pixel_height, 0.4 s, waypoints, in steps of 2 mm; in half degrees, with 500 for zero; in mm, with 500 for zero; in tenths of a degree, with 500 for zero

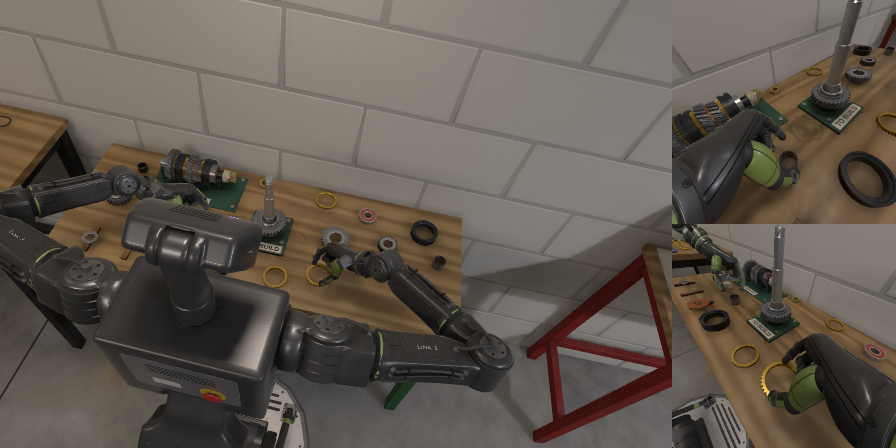R 79 1046 618, -49 86 -14, -32 -2 95, 31, tips 16 16 124, 16 79 126, 6 45 63, -10 42 56, -22 42 51. L -263 1054 776, 43 86 -28, -56 1 -83, 31, tips 15 -15 124, 15 -79 126, 6 -44 74, -10 -40 66, -22 -39 60. Base. Camera 1895, 9 80 59, 99 -12 0

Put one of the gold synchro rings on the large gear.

R308239468500502500485t501527493i503472493m500500500r499501499l501499501 L197216420500500500499t500500500i500500499m500500500r500500500l500500500
